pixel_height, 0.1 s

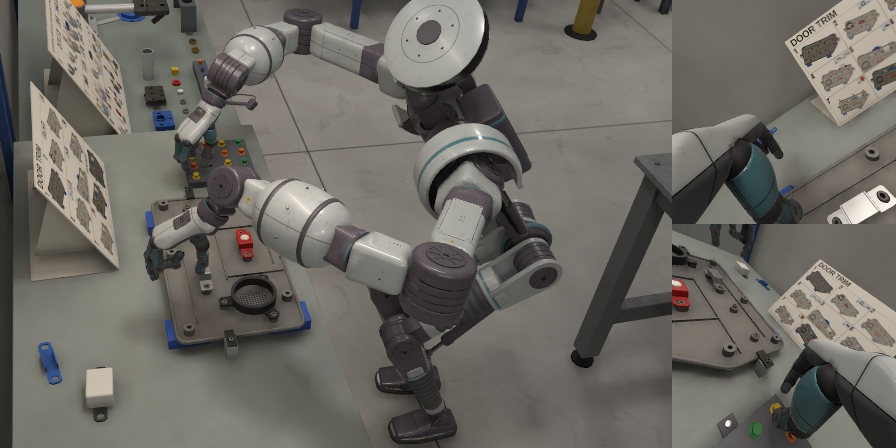R -236 1284 1738, 0 100 0, -72 0 -69, 14, tips 21 34 153, 23 81 154, 8 55 93. L -213 1207 1261, 1 100 0, 96 -1 27, 49, tips 22 -11 153, 21 -105 155, 8 -54 93. Base. Camera 1348, 6 64 77, 100 -10 0

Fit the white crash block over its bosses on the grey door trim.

R195164063500500500501t500500500i500500500m500500500 L160285141500501501500t500500500i500501499m500500500 B500500500
